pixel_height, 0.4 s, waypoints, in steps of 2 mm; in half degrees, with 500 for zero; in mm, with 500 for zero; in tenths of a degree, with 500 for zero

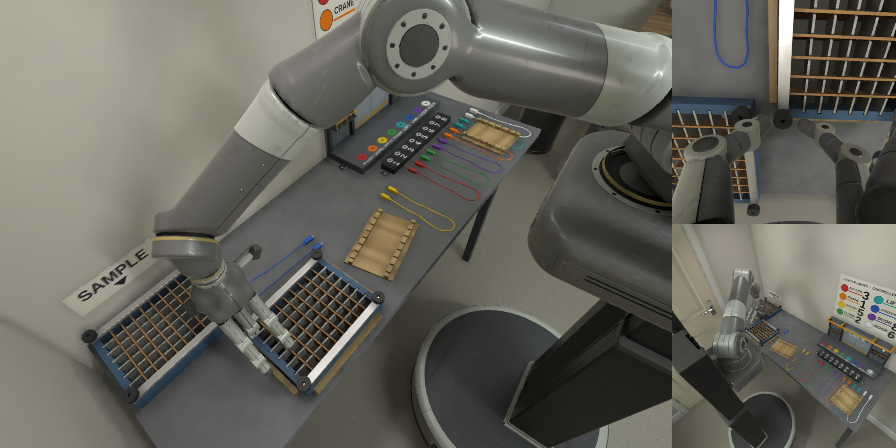R -249 674 318, 0 100 0, 74 0 -67, 33, tips 0 -29 176, 30 125 157, 0 27 178, -30 125 157. Base. Camera 1556, -6 77 64, 100 7 0

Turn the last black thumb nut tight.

R240321435500501500500t500500500i500500501m500500500r500500500 B500500500
